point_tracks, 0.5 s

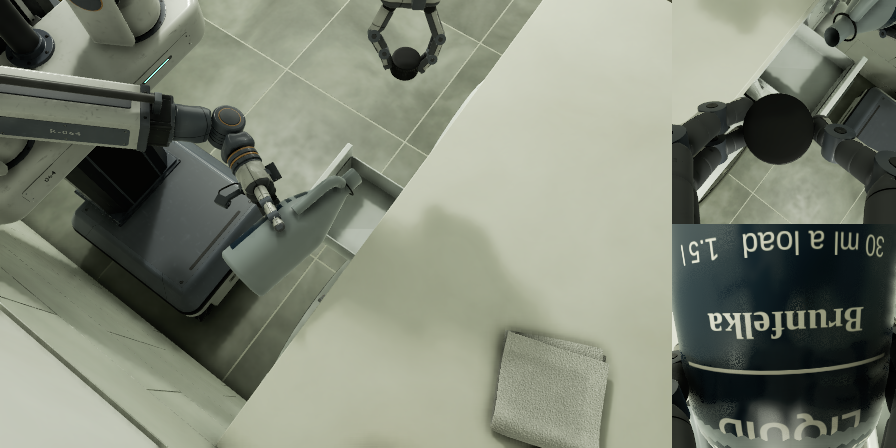R -90 19 885, 49 83 -28, 7 28 96, 126, tips 0 -72 146, 12 73 146, -12 74 146. L 112 -271 827, -1 76 65, -100 -1 0, 38, tips 0 25 145, 12 -29 146, -12 -32 146. Camera 1777, 0 -34 -94
0: (254.0, 179.4, 0.919)
1: (276.5, 222.0, 0.815)
2: (290.7, 243.5, 0.955)
3: (0.000, -0.072, 0.146)
4: (0.012, 0.073, 0.146)
5: (-0.012, 0.074, 0.146)
10: (410.5, -18.6, 0.750)
11: (385.1, 59.0, 0.827)
12: (420.3, 59.5, 0.827)
13: (0.000, 0.025, 0.145)
14: (0.012, -0.029, 0.146)
15: (-0.012, -0.032, 0.146)

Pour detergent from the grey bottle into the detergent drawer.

0: (253.3, 178.7, 0.916)
1: (279.6, 219.3, 0.818)
2: (286.5, 244.3, 0.943)
3: (0.000, -0.043, 0.152)
4: (0.012, 0.042, 0.152)
5: (-0.012, 0.048, 0.152)
10: (410.5, -18.8, 0.750)
11: (389.5, 59.0, 0.827)
12: (415.8, 59.3, 0.827)
13: (0.000, 0.000, 0.134)
14: (0.012, -0.005, 0.139)
15: (-0.012, -0.010, 0.140)
